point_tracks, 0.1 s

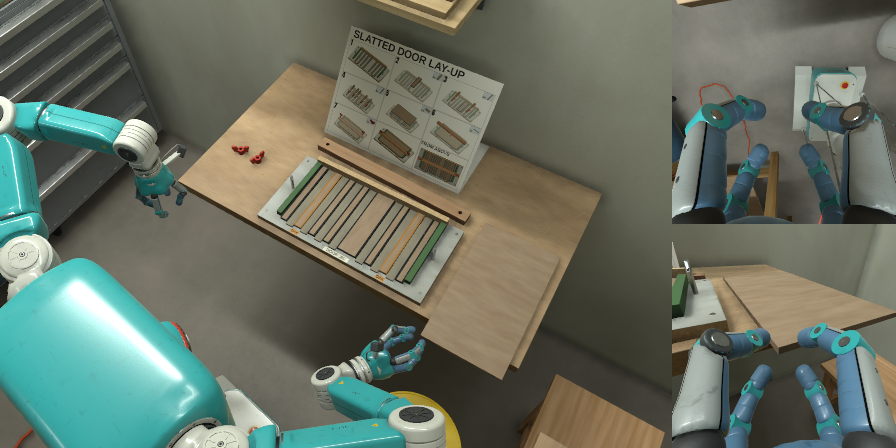R 173 259 1252, 86 -39 31, 34 92 22, 36, tips 0 -25 123, 25 0 123, 0 24 123, -24 0 123. L -400 -51 1327, 4 54 84, 100 -8 1, 44, tips 0 29 123, 29 0 123, 0 -29 123, -29 0 123. Base. Camera 2005, -3 -55 -84
0: (367.2, 365.5, 1.214)
1: (409.2, 328.9, 1.245)
2: (417.0, 350.8, 1.258)
3: (0.000, -0.025, 0.123)
4: (0.025, 0.000, 0.123)
5: (0.000, 0.024, 0.123)
6: (-0.024, 0.000, 0.123)
10: (148.7, 169.5, 1.226)
11: (178.4, 200.2, 1.327)
12: (150.9, 202.4, 1.326)
13: (0.000, 0.029, 0.123)
14: (0.029, 0.000, 0.123)
15: (0.000, -0.029, 0.123)
16: (-0.029, 0.000, 0.123)
base: (0.000, 0.000, 0.000)

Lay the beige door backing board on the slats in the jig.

0: (371.9, 364.2, 1.222)
1: (413.5, 327.4, 1.251)
2: (421.5, 348.9, 1.263)
3: (0.000, -0.024, 0.124)
6: (-0.025, 0.000, 0.123)
10: (148.8, 169.4, 1.226)
11: (178.4, 200.2, 1.327)
12: (151.0, 202.4, 1.327)
15: (0.000, -0.028, 0.123)
